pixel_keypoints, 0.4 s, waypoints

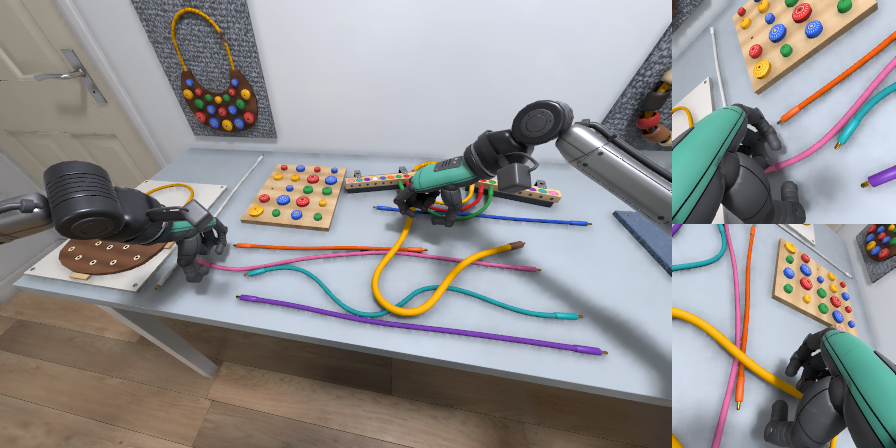R 165 -5 461, 5 72 69, -88 -29 37, 16, tips 17 25 106, 17 69 108, 6 43 74, -10 40 66, -21 39 59. L -225 74 443, 3 81 58, -11 58 -81, 22, tips 16 -20 106, 17 -72 108, 7 -44 74, -10 -40 66, -21 -39 59. Base. Head 10 27. Camera 379, -5 -72 -69

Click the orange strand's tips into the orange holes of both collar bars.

R600410502592497504577490499t500500500i500500500m500500500r500500500l499500499 L373461539392547563400525545t500497500i500504500m500500500r500500500l500500500 B500499500 E500500
